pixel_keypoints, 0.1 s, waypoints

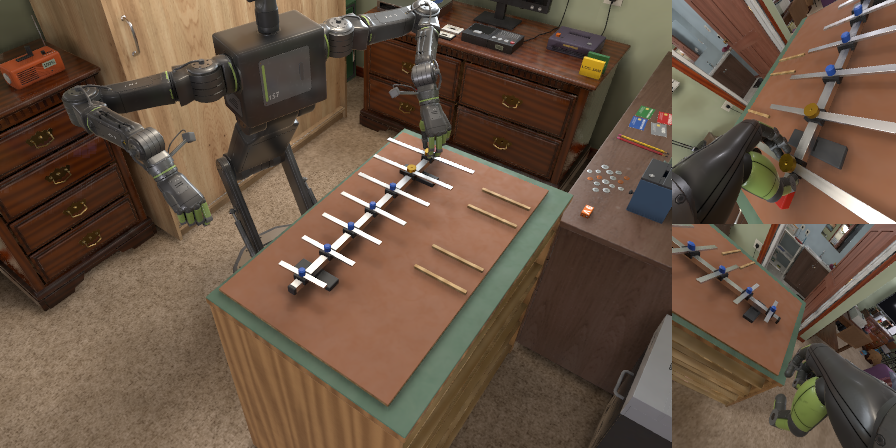R -345 -7 1326, 2 71 70, 76 45 -48, 15, tips 18 26 107, 17 68 107, 6 43 74, -10 40 66, -21 39 60. L 284 -228 1629, 4 71 70, -29 -67 69, 32, tips 15 -24 124, 24 -70 126, 6 -71 125, -10 -41 65, -21 -40 59. Base. Camera 1926, -3 -72 -70

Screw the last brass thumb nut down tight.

R351440500356489501367500499t500500501i500500500m500500500r500500499l501500500 L595338500587384496597393503t500500500i500500500m500501500r500500500l500501501 B500500500
